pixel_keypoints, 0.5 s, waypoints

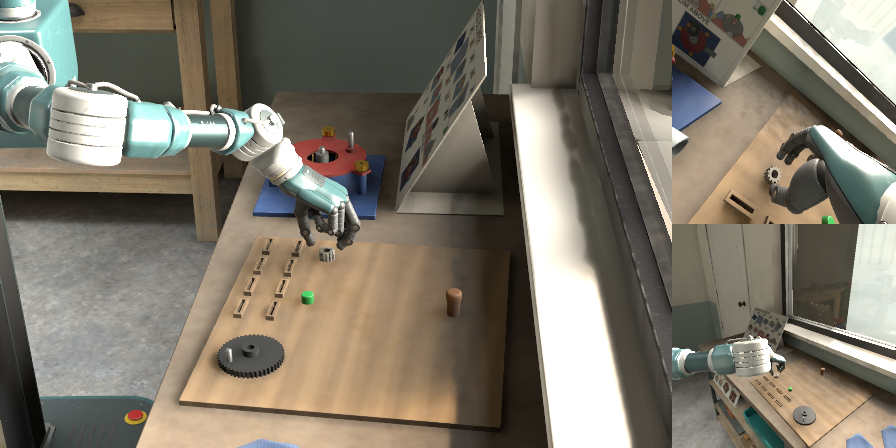R -16 24 1766, 3 87 48, 99 2 -10, 34, tips 15 22 124, 24 71 125, 6 72 125, -10 40 66, -22 39 60. Base. Camera 906, -3 -88 -47

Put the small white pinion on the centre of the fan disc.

R486439506476536505502537506t500504500i500495500m500495500r500500500l500500500 B500500500
